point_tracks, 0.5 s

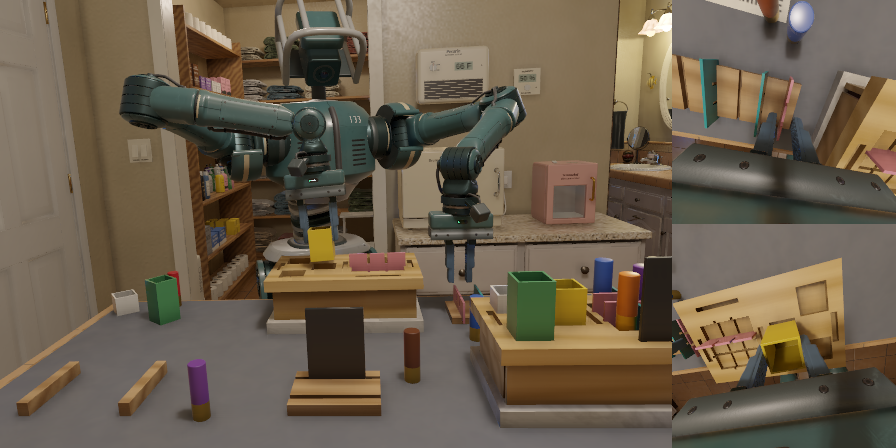R -29 22 946, 10 99 11, -99 10 8, 43. L 232 96 929, 4 98 18, -100 2 8, 22. Base. Camera 365, -4 -98 -18
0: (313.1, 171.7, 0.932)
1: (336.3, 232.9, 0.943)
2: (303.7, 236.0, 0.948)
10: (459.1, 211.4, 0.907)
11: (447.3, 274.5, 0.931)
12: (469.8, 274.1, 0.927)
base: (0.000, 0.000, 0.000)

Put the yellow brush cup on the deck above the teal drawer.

0: (314.3, 177.3, 0.933)
1: (334.9, 238.6, 0.945)
2: (307.4, 241.2, 0.949)
10: (459.0, 211.2, 0.907)
11: (447.2, 274.4, 0.931)
12: (469.8, 274.0, 0.928)
